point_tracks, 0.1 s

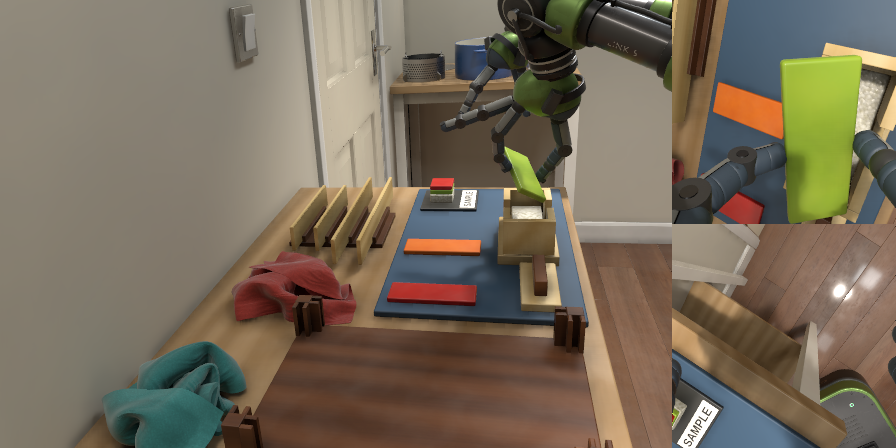R 324 -234 1277, -11 86 49, 92 -10 39, 126, tips 0 -75 146, 12 74 147, -12 74 147. L 257 -92 924, -28 75 59, 95 31 6, 91, tips 0 52 146, 12 -106 126, -12 -4 143. Base. Camera 427, -9 -92 -37
0: (508.7, 48.9, 1.218)
1: (464.0, 109.0, 1.248)
2: (522.7, 106.8, 1.305)
3: (0.000, -0.075, 0.146)
4: (0.012, 0.074, 0.147)
5: (-0.012, 0.074, 0.147)
10: (548.7, 88.4, 0.853)
11: (544.1, 172.1, 0.927)
12: (474.1, 148.3, 0.921)
13: (0.000, 0.052, 0.146)
14: (0.012, -0.106, 0.126)
15: (-0.012, -0.004, 0.143)
base: (0.000, 0.000, 0.000)

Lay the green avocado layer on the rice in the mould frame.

0: (508.9, 48.8, 1.217)
1: (464.2, 108.8, 1.248)
2: (522.9, 106.7, 1.305)
10: (571.9, 87.9, 0.835)
11: (553.4, 171.6, 0.910)
12: (495.7, 138.3, 0.920)
13: (0.000, 0.048, 0.147)
15: (-0.012, 0.002, 0.140)
